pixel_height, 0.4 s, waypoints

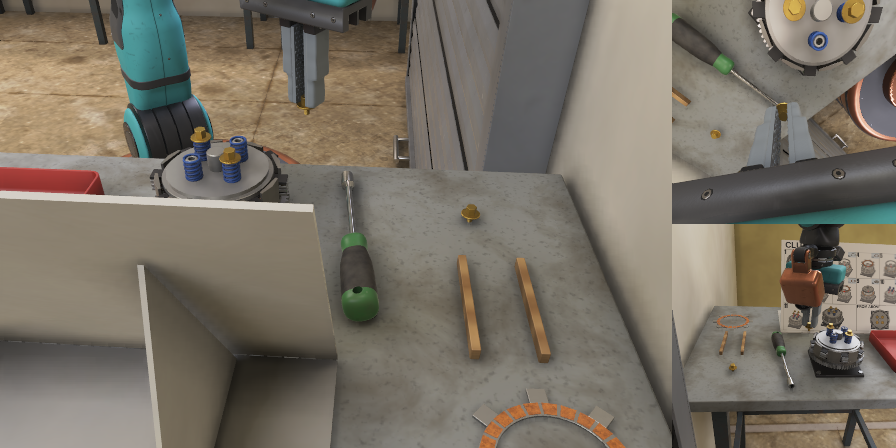R -27 249 536, -1 100 0, -83 0 55, 9. Camera 391, 0 61 79, 100 0 0

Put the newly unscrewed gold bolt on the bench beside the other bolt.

R395084137500604499491
